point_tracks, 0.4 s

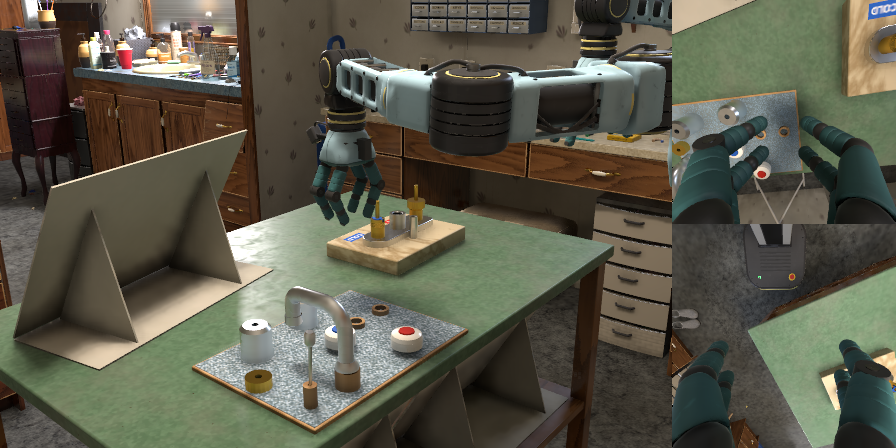R 454 -162 1289, 3 95 32, -90 16 -40, 112, tips 19 -66 131, 19 66 131, -19 66 131, -19 -66 131. L 20 -22 1163, 2 95 33, 76 -23 61, 33, tips 19 24 131, 19 -25 131, -19 -25 131, -19 24 131. Base. Camera 1356, -3 -95 -32
0: (596.2, 63.0, 1.250)
1: (618.2, 127.7, 1.315)
2: (561.6, 135.9, 1.262)
3: (0.019, -0.066, 0.131)
4: (0.019, 0.066, 0.131)
5: (-0.019, 0.066, 0.131)
6: (-0.019, -0.066, 0.131)
10: (346.1, 135.9, 1.124)
11: (359.6, 205.9, 1.180)
12: (334.8, 213.1, 1.147)
13: (0.019, 0.024, 0.131)
14: (0.019, -0.025, 0.131)
15: (-0.019, -0.025, 0.131)
16: (-0.019, 0.024, 0.131)
base: (0.000, 0.000, 0.000)

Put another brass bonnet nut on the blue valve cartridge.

0: (596.1, 63.0, 1.250)
1: (618.1, 127.7, 1.315)
2: (561.5, 135.9, 1.262)
10: (307.0, 154.0, 1.012)
11: (319.1, 229.6, 1.072)
12: (300.6, 240.8, 1.028)
13: (0.019, 0.025, 0.131)
15: (-0.019, -0.024, 0.131)
